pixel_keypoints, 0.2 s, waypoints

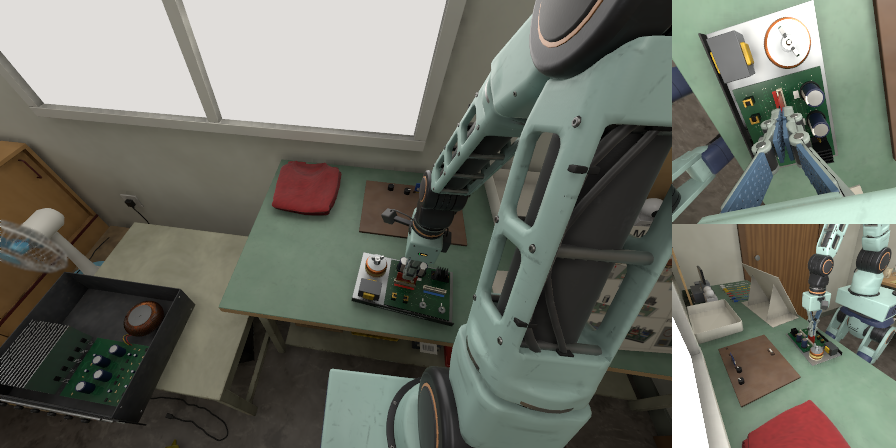R 181 119 703, 0 63 78, 26 -75 61, 0. Base. Camera 696, 0 -63 -78

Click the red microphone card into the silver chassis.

R582532510571576512571569505 B500500500
